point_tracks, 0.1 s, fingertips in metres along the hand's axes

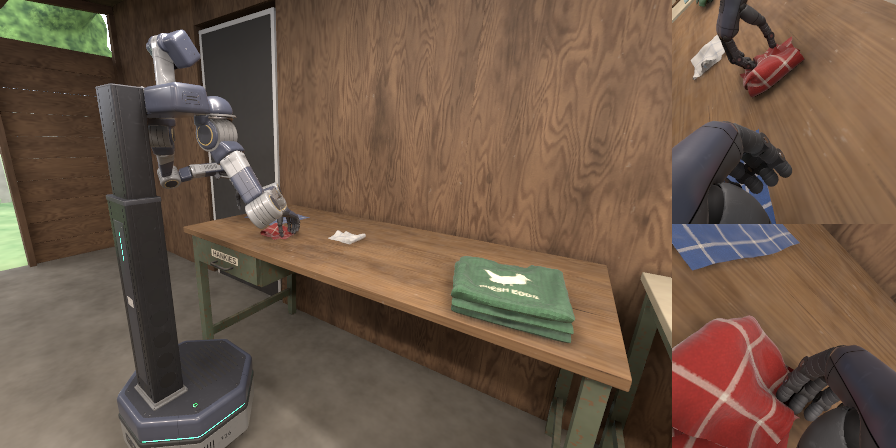R -232 41 1459, -2 96 27, 43 -23 87, 46, tips 15 18 124, 21 80 125, 4 77 126, -12 77 122, -28 79 109. L -487 -81 1666, -2 96 26, -79 -18 59, 52, tips 15 -14 124, 21 -80 125, 4 -81 125, -12 -81 121, -28 -83 109. Base. Camera 1243, 2 -96 -26
0: (284.2, 206.4, 1.427)
1: (280.6, 233.6, 1.430)
2: (288.8, 230.0, 1.487)
3 thumb: (0.015, 0.018, 0.124)
4 index: (0.021, 0.080, 0.125)
5 middle: (0.004, 0.077, 0.126)
6 ring: (-0.012, 0.077, 0.122)
7 little: (-0.028, 0.079, 0.109)
10: (241.4, 185.0, 1.634)
11: (238.6, 206.7, 1.687)
12: (246.9, 208.7, 1.645)
13 thumb: (0.015, -0.014, 0.124)
14 index: (0.021, -0.080, 0.125)
15 middle: (0.004, -0.081, 0.125)
16 ring: (-0.012, -0.081, 0.121)
17 little: (-0.028, -0.083, 0.109)
base: (0.000, 0.000, 0.000)

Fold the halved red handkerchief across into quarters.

0: (283.9, 206.6, 1.426)
1: (279.9, 234.0, 1.426)
2: (288.8, 230.1, 1.488)
3 thumb: (0.015, 0.015, 0.124)
4 index: (0.021, 0.083, 0.125)
5 middle: (0.004, 0.080, 0.125)
6 ring: (-0.012, 0.080, 0.122)
7 little: (-0.028, 0.082, 0.109)
10: (241.5, 185.1, 1.635)
11: (238.6, 206.7, 1.687)
12: (246.9, 208.8, 1.645)
14 index: (0.021, -0.080, 0.126)
